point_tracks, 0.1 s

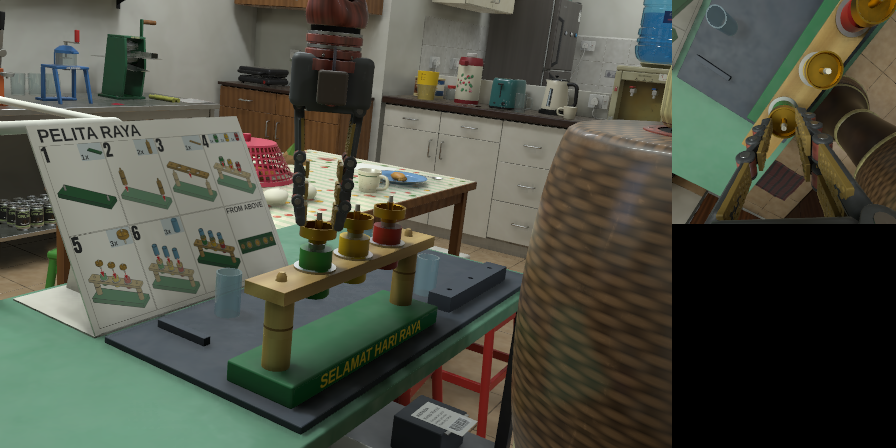R -19 -18 833, -9 96 25, 99 7 7, 30. Camera 410, 9 -96 -25
0: (327.9, 106.6, 0.803)
1: (298.2, 206.3, 0.831)
2: (340.1, 209.4, 0.835)

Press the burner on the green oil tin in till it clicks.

0: (330.3, 119.4, 0.804)
1: (300.6, 218.5, 0.832)
2: (342.4, 221.6, 0.836)
